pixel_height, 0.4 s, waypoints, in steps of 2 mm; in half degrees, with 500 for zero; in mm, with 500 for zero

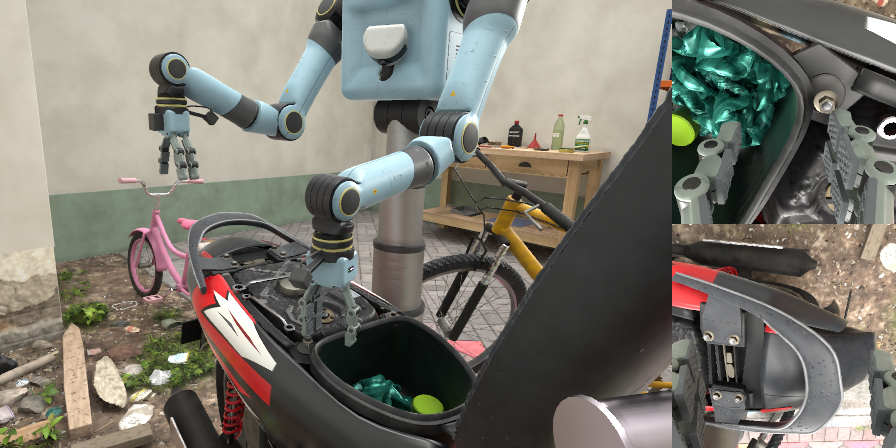R -358 131 1002, 0 100 0, -69 0 73, 104. L 0 341 677, 1 100 5, -86 -2 51, 60. Camera 1057, 1 22 97, 100 -3 0

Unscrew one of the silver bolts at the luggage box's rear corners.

R175176463 L315343358500500500500
